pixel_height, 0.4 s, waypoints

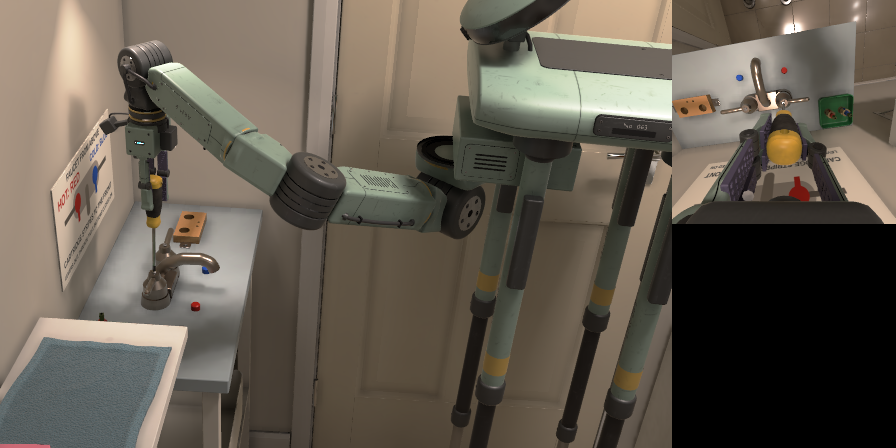R -287 719 1345, 0 100 0, -18 0 -98, 31. Camera 954, 3 49 87, 100 -6 0

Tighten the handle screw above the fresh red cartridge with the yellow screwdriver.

R149196232500609500491
